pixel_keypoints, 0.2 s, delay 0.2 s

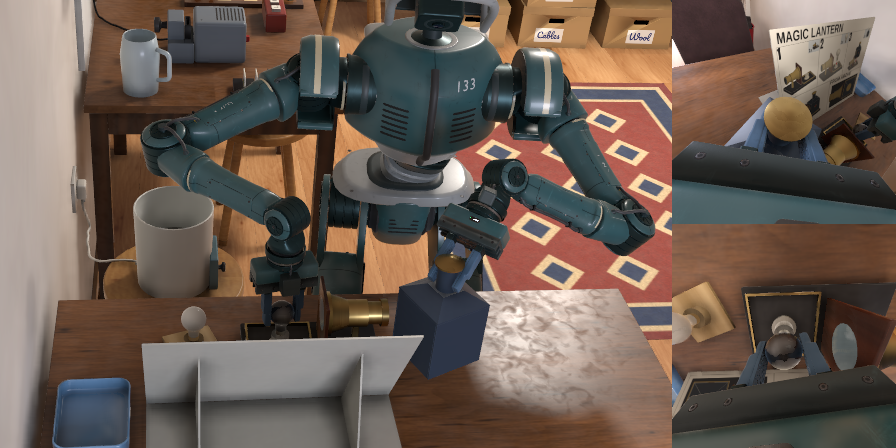R -97 163 1922, -8 83 56, 94 -12 31, 43. L 183 90 1793, -51 82 -26, -82 -38 42, 35. Base. Camera 1314, 8 -82 -56

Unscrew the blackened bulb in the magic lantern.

R448554499424635502466635496 L642491500603576496614583504 B500500500
